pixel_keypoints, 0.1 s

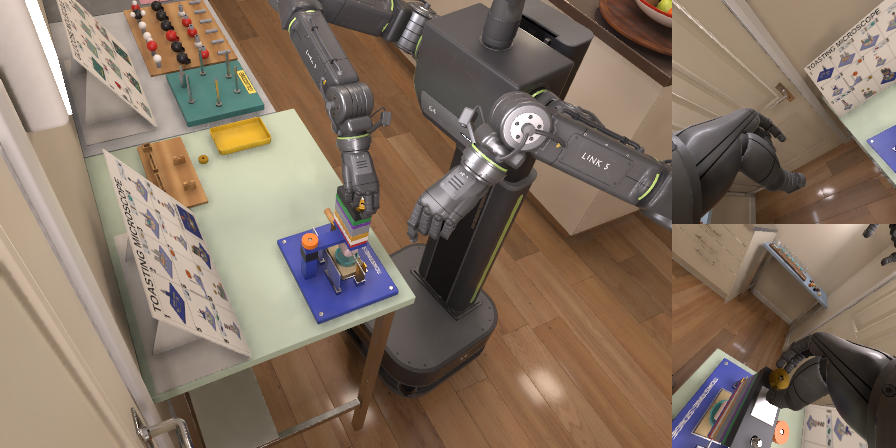R 52 -40 1085, -8 62 78, 32 75 -57, 30, tips 13 17 105, 20 60 105, 6 60 105, -8 35 52, -19 33 47. L 142 7 828, -7 64 76, 84 -38 39, 33, tips 13 -8 105, 12 -70 105, 5 -37 62, -9 -34 56, -18 -32 50. Base. Camera 1046, 6 -64 -76

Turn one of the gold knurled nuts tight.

R531403501516461493534477505t500501500i500500500m500500500r500500501l500500501 L609420500604496499580514501t500500500i500500500m500500500r500500500l501500499 B500500500
